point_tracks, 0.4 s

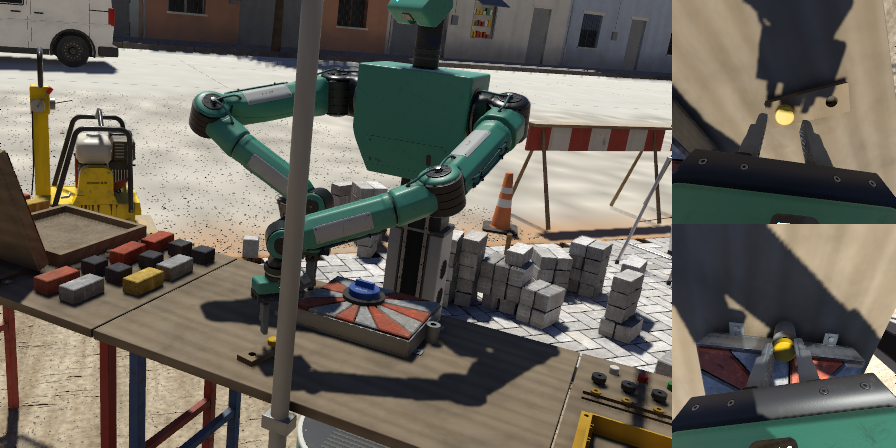R -67 146 1785, -9 95 29, 15 -28 95, 26. L -137 232 1539, -10 95 29, -88 6 -47, 42. Base. Camera 748, 9 -95 -30
0: (313.2, 235.3, 1.750)
1: (307.8, 281.9, 1.763)
2: (311.1, 275.7, 1.807)
10: (278.0, 276.3, 1.504)
11: (261.3, 327.4, 1.524)
12: (286.9, 323.9, 1.554)
base: (0.000, 0.000, 0.000)

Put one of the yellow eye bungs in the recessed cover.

0: (312.6, 239.7, 1.754)
1: (307.5, 285.6, 1.771)
2: (310.3, 280.4, 1.807)
10: (276.9, 288.0, 1.513)
11: (260.3, 338.6, 1.534)
12: (285.9, 335.0, 1.562)
